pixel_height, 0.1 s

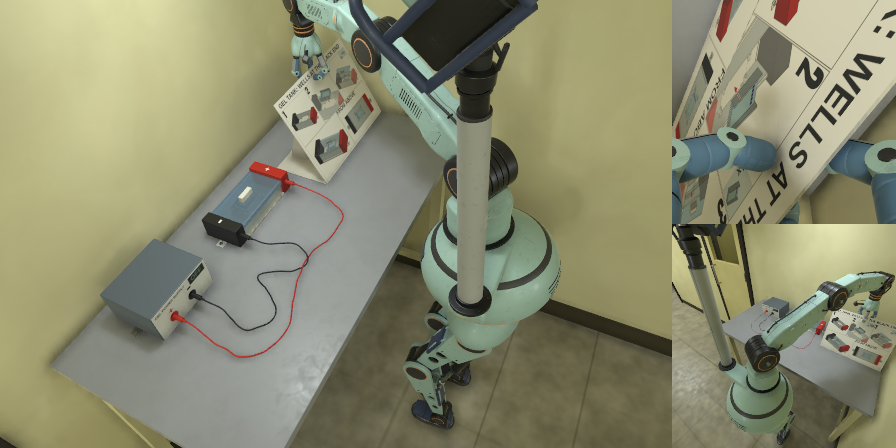R -153 849 1382, 1 100 0, -88 1 47, 5, tips 0 -14 133, 7 5 133, -7 5 133. Base. Camera 1078, -7 74 67, 100 9 0

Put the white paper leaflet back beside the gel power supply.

R313076235500500500495t500504497i496496496m504496496 B500500500
